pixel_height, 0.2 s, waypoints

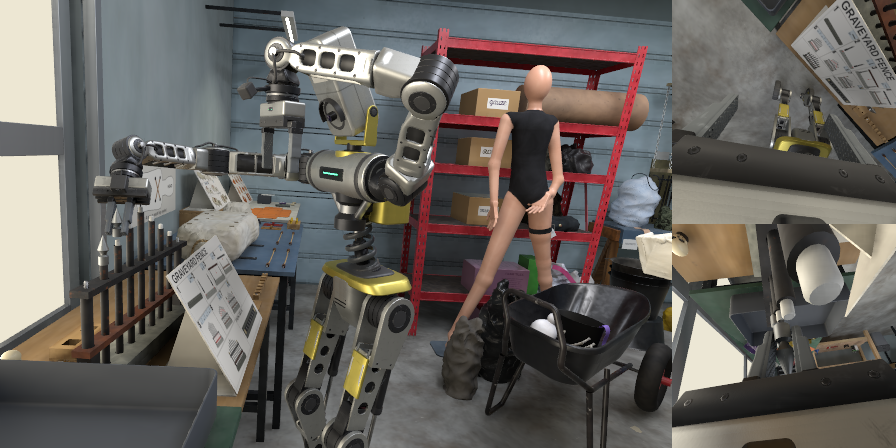R -469 203 908, 12 82 -56, 98 0 20, 21. L -113 35 857, 0 100 0, -55 0 84, 110. Base. Camera 541, 1 17 99, 100 -7 0

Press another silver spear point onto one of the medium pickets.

R116231331500500500480 B500500500
